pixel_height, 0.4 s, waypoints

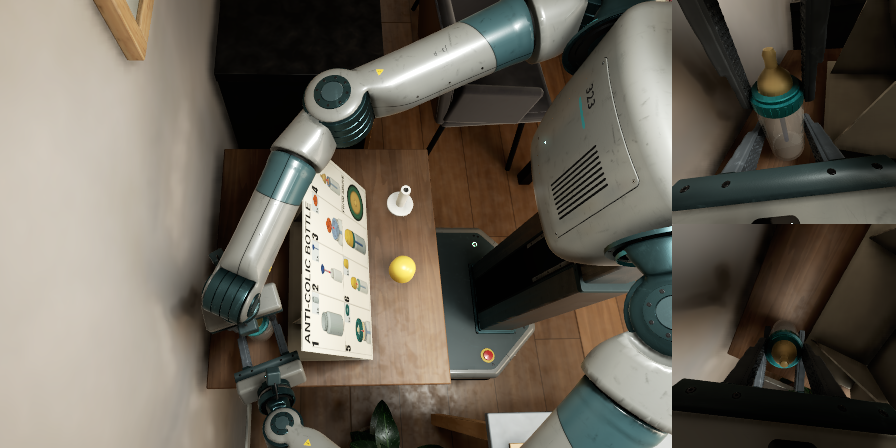R -133 940 139, -1 100 0, 95 1 32, 61. L -135 1012 144, -30 49 82, 94 0 35, 61. Base. Camera 1068, 3 94 35, 100 -4 0

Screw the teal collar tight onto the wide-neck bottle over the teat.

R252319128500527500511 L256322055499500500494 B500500500
